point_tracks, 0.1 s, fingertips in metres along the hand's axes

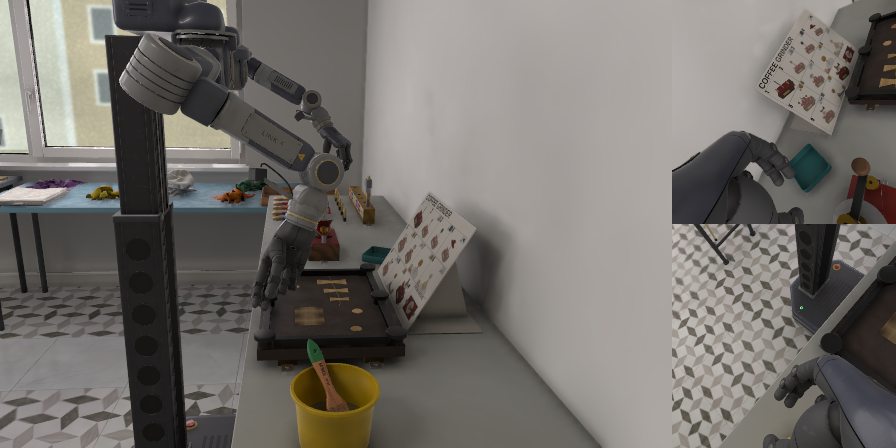R -119 122 860, -16 80 -57, -40 48 78, 36, tips 15 21 124, 24 72 125, 7 72 126, -10 40 66, -22 39 60. L -2 -182 1674, -2 96 26, -82 -17 54, 30, tips 15 -24 124, 24 -69 126, 6 -69 125, -10 -40 66, -22 -39 60. Base. Camera 555, 2 -96 -26
0: (280.6, 237.1, 0.928)
1: (269.8, 288.9, 0.838)
2: (260.1, 301.1, 0.882)
3 thumb: (0.015, 0.021, 0.124)
4 index: (0.024, 0.072, 0.125)
5 middle: (0.007, 0.072, 0.126)
6 ring: (-0.010, 0.040, 0.066)
7 little: (-0.022, 0.039, 0.060)
10: (335.3, 130.9, 1.642)
11: (328.3, 166.9, 1.688)
12: (340.8, 168.5, 1.660)
13 thumb: (0.015, -0.024, 0.124)
14 index: (0.024, -0.069, 0.126)
15 middle: (0.006, -0.069, 0.125)
16 ring: (-0.010, -0.040, 0.066)
17 little: (-0.022, -0.039, 0.060)
base: (0.000, 0.000, 0.000)

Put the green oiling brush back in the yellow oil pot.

0: (260.5, 225.5, 0.919)
1: (252.6, 278.1, 0.830)
2: (243.6, 291.0, 0.874)
4 index: (0.024, 0.073, 0.125)
5 middle: (0.007, 0.073, 0.126)
6 ring: (-0.010, 0.040, 0.065)
7 little: (-0.021, 0.040, 0.059)
10: (335.6, 131.0, 1.643)
11: (328.5, 167.0, 1.688)
12: (341.1, 168.7, 1.661)
13 thumb: (0.015, -0.024, 0.125)
15 middle: (0.006, -0.070, 0.126)
17 little: (-0.021, -0.039, 0.059)
